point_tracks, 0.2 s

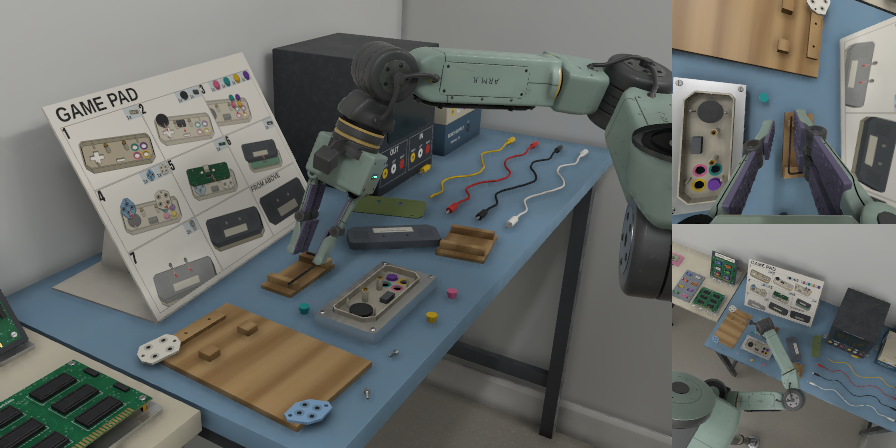R -31 29 943, -38 89 24, -84 -44 33, 22. Base. Camera 487, 0 -91 -41
0: (345.6, 162.4, 0.914)
1: (324.7, 251.7, 0.936)
2: (298.5, 237.4, 0.950)
base: (0.000, 0.000, 0.000)

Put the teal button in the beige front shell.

0: (352.6, 163.3, 0.917)
1: (327.7, 252.9, 0.927)
2: (306.0, 238.8, 0.952)
